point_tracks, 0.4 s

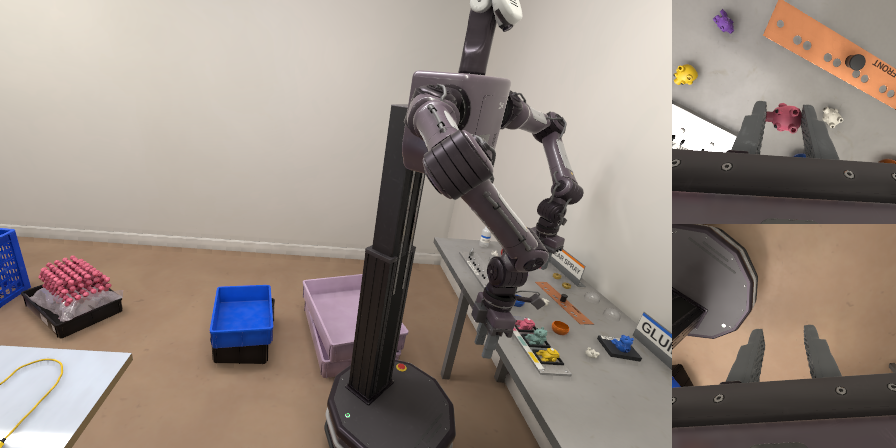R 359 298 893, -10 92 37, 0 38 -93, 37. L 726 140 1311, 5 89 45, 45 38 -81, 33. Base. Camera 690, 8 -92 -38
0: (495.5, 304.0, 0.848)
1: (478.2, 337.5, 0.919)
2: (487.0, 353.6, 0.866)
10: (545.0, 232.6, 1.257)
11: (544.7, 265.6, 1.290)
12: (531.4, 258.7, 1.333)
base: (0.000, 0.000, 0.000)

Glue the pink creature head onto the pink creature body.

0: (495.1, 304.1, 0.847)
1: (477.9, 337.6, 0.919)
2: (486.8, 353.8, 0.866)
10: (548.8, 244.2, 1.160)
11: (544.5, 276.0, 1.214)
12: (530.1, 270.4, 1.237)
